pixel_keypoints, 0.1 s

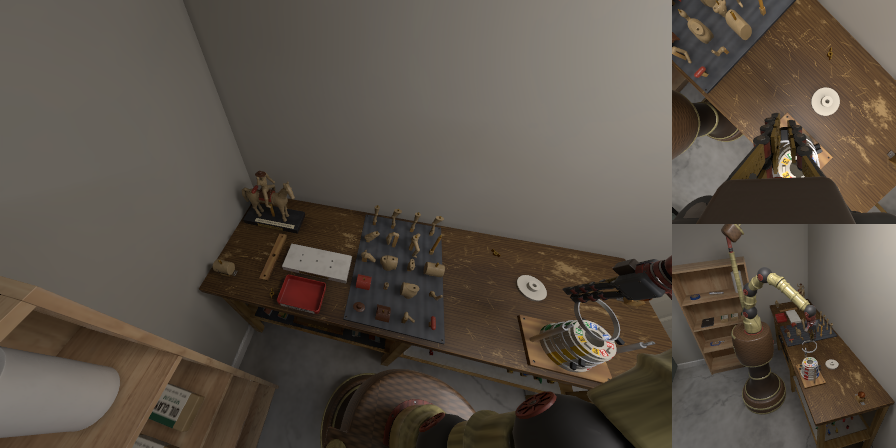R 693 195 689, -13 44 89, 83 -44 34, 11. Base. Head 16 52. Camera 1767, 0 -61 -79

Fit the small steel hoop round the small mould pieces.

R808609504753622506756617501
